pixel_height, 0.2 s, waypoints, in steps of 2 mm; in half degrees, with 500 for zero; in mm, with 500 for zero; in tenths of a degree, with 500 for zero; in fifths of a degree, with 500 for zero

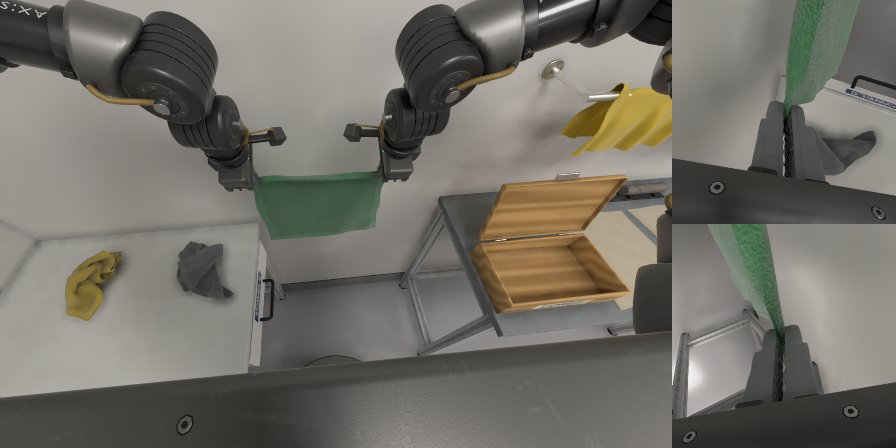R 107 391 420, -3 91 40, -7 -41 91, 5. L -186 391 396, -3 91 40, 8 41 -91, 4. Base. Head -5 55. Camera 1530, 0 82 57, 100 0 0

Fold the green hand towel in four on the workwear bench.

R382170571500500500499 L251177571500500500496 B499500506 E501500
